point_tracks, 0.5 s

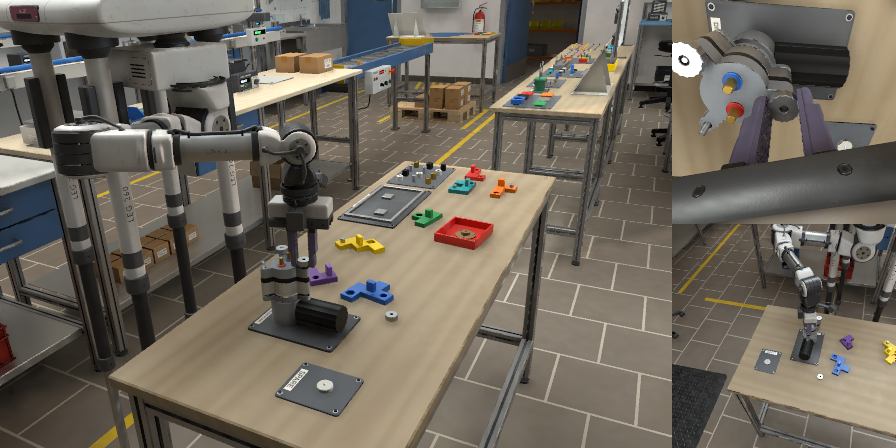R -61 67 1098, 3 92 38, 98 4 -19, 23. Base. Camera 628, -4 -92 -39
0: (299.4, 198.9, 1.052)
1: (291.7, 258.0, 1.102)
2: (313.9, 259.2, 1.094)
base: (0.000, 0.000, 0.000)

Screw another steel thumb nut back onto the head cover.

0: (300.2, 198.8, 1.052)
1: (297.0, 252.9, 1.122)
2: (309.8, 264.5, 1.073)
